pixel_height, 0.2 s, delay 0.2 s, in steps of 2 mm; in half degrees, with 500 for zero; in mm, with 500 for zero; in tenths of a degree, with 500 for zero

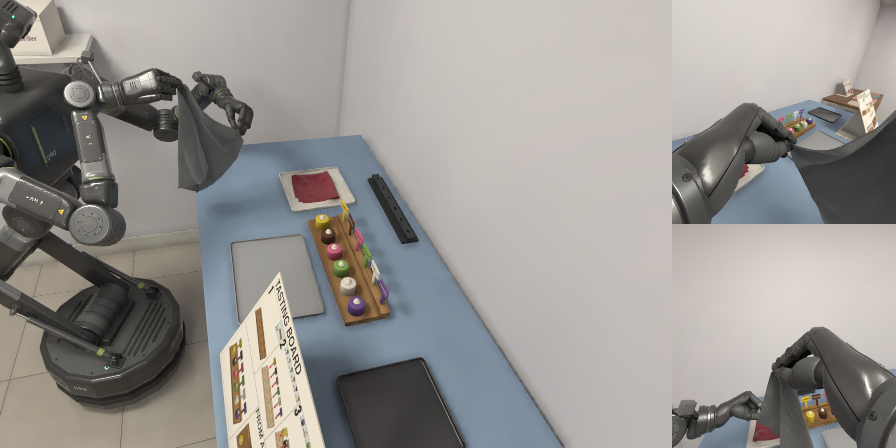R -379 494 1085, 58 39 71, 75 -61 -27, 0, tips 16 45 124, 25 48 125, 6 48 126, -10 43 56, -22 42 51. L -252 682 1183, 10 60 -79, -92 37 16, 0, tips 17 -48 124, 27 -53 126, 5 -40 121, -10 -43 56, -22 -42 51. Base. Camera 1770, 5 66 75, 100 -7 0

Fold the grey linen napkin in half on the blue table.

R174083634506503492501t505534481i493483492m499483489r500500500l500500500 L248127555510509485501t502468481i491523490m498509494r500500500l500500500 B500500500
